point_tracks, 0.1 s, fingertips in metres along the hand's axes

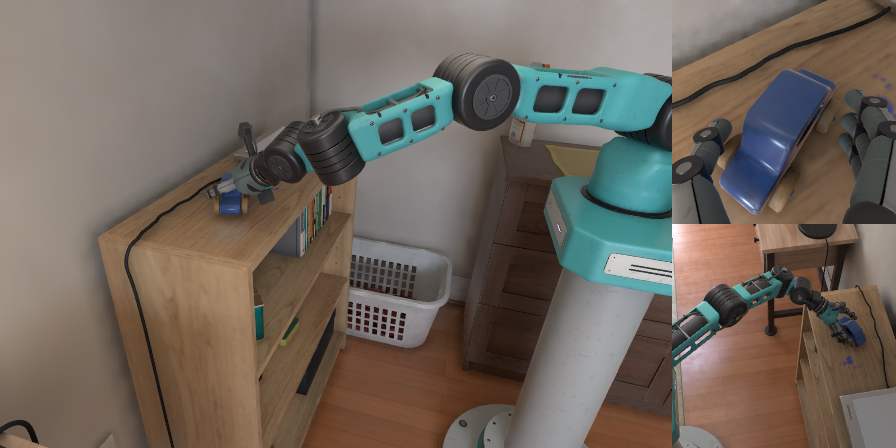R -198 -70 846, -59 18 79, 73 -29 61, 86, tips 0 -49 123, 19 51 124, 0 51 124, -19 51 124. Camera 638, 4 -88 -47
0: (261.6, 170.2, 0.752)
1: (208.8, 193.9, 0.814)
2: (256.4, 180.8, 0.879)
3 thumb: (0.000, -0.049, 0.123)
4 index: (0.019, 0.051, 0.124)
5 middle: (0.000, 0.051, 0.124)
6 ring: (-0.019, 0.051, 0.124)

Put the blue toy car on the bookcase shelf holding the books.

0: (261.6, 170.6, 0.752)
1: (206.7, 194.8, 0.811)
2: (258.0, 180.5, 0.881)
3 thumb: (0.000, -0.054, 0.122)
4 index: (0.019, 0.053, 0.123)
5 middle: (0.000, 0.053, 0.123)
6 ring: (-0.019, 0.053, 0.123)
